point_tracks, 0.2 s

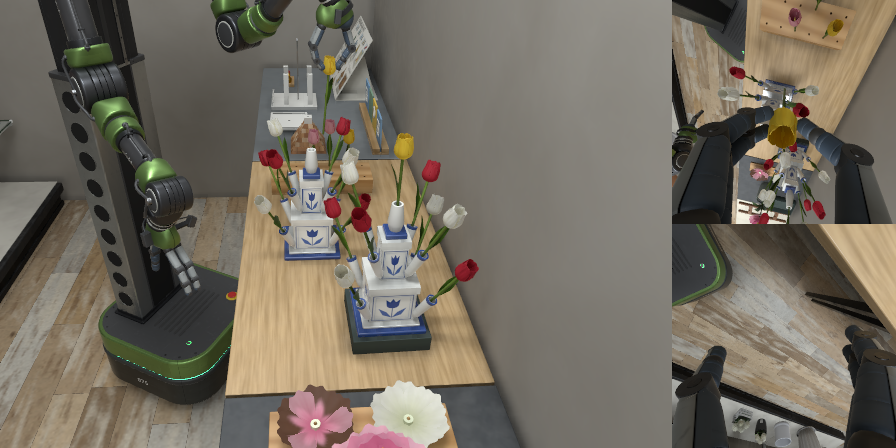R -375 119 1203, 6 87 49, 76 28 -59, 126, tips 0 -75 146, 12 74 147, -12 74 147. L -16 -400 1299, -11 85 52, 97 -1 23, 25, tips 0 22 145, 12 -20 146, -12 -21 147. Base. Camera 873, 2 -82 -57
0: (160.4, 229.7, 1.145)
1: (154.6, 264.4, 1.246)
2: (190.9, 285.8, 1.160)
3: (0.000, -0.075, 0.146)
4: (0.012, 0.074, 0.147)
5: (-0.012, 0.074, 0.147)
10: (334.2, 11.4, 1.236)
11: (337.6, 62.9, 1.304)
12: (319.8, 61.8, 1.293)
13: (0.000, 0.022, 0.145)
14: (0.012, -0.020, 0.146)
15: (-0.012, -0.021, 0.147)
base: (0.000, 0.000, 0.000)

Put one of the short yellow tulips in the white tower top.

0: (160.4, 229.7, 1.145)
1: (154.6, 264.5, 1.246)
2: (190.9, 285.8, 1.160)
10: (323.3, 6.4, 1.164)
11: (327.2, 60.8, 1.230)
12: (314.4, 60.2, 1.228)
13: (0.000, 0.020, 0.145)
14: (0.012, -0.019, 0.147)
15: (-0.012, -0.018, 0.146)
